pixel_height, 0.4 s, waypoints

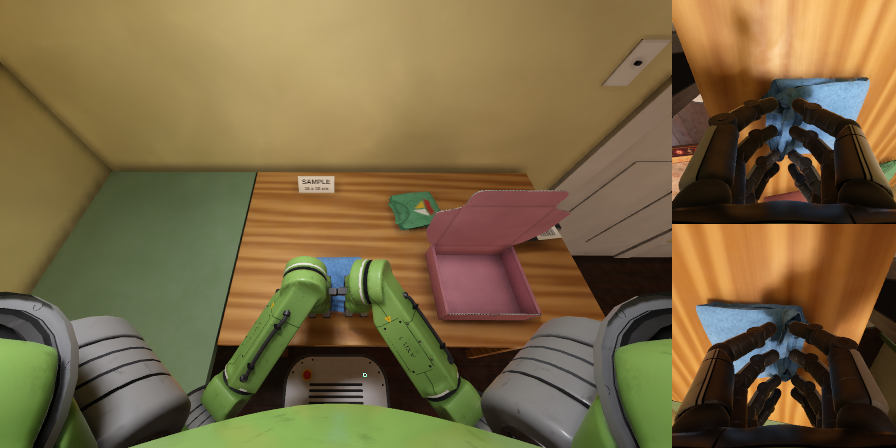R 47 687 203, -7 98 17, 0 18 -98, 13, tips 19 -15 146, 18 13 146, -18 13 146, -18 -14 146. L -38 686 202, 7 98 18, 0 -18 98, 15, tips 18 16 146, 18 -15 146, -18 -15 146, -18 14 146. Base. Head 0 57. Camera 748, 0 84 54, 100 0 0

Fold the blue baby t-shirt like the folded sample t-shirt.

R372273101490500499513t500494501i500508501m500507501r500492501 L302273101490500501511t500505501i500494501m500494501r500507501 E500500
